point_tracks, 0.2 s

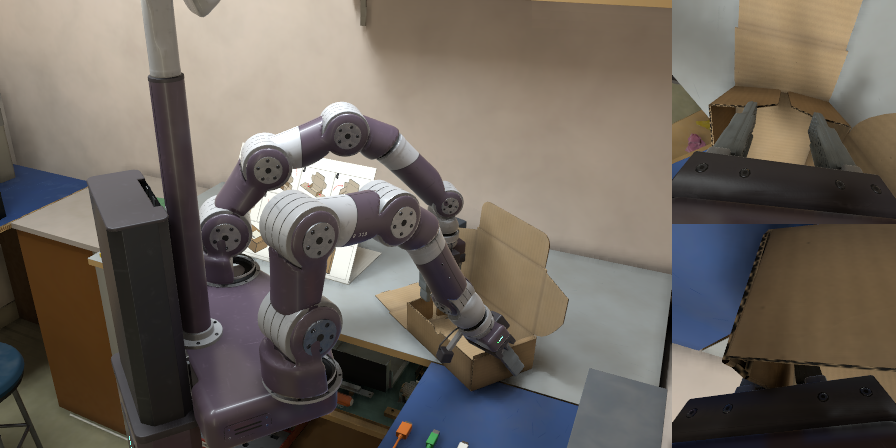R 350 281 1338, 59 68 43, -45 -17 88, 24. L 231 149 1495, 1 90 44, 89 -21 40, 62. Camera 874, -1 -90 -44
0: (479.4, 326.7, 1.286)
1: (516.7, 367.1, 1.319)
2: (501.9, 359.4, 1.358)
10: (441.1, 242.0, 1.443)
11: (453.2, 284.8, 1.512)
12: (422.7, 293.9, 1.479)

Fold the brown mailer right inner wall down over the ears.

0: (478.7, 333.3, 1.293)
1: (515.8, 373.3, 1.325)
2: (502.4, 366.5, 1.361)
10: (438.9, 247.7, 1.449)
11: (450.7, 290.4, 1.518)
12: (419.8, 299.4, 1.484)
